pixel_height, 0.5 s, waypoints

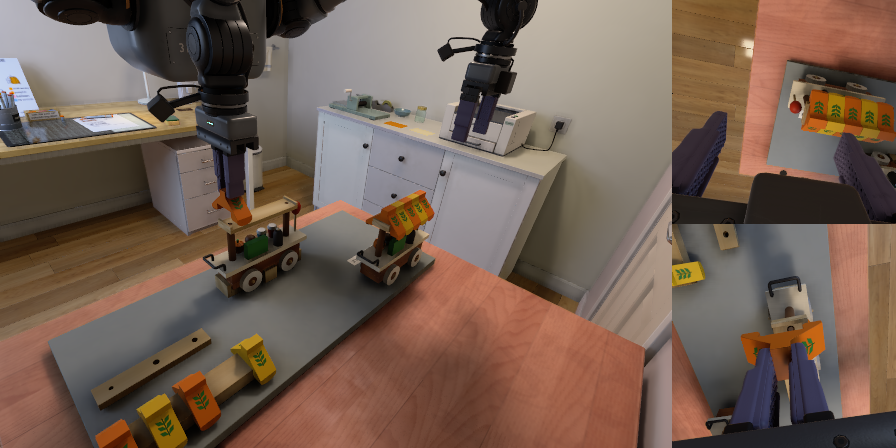R -152 246 509, 0 100 0, -74 0 67, 15. L 286 155 673, 0 100 0, -67 0 -74, 94. Base. Camera 486, 5 51 86, 100 -9 0

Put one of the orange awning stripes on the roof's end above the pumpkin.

R231193223500501501485 L470130331 B500500500
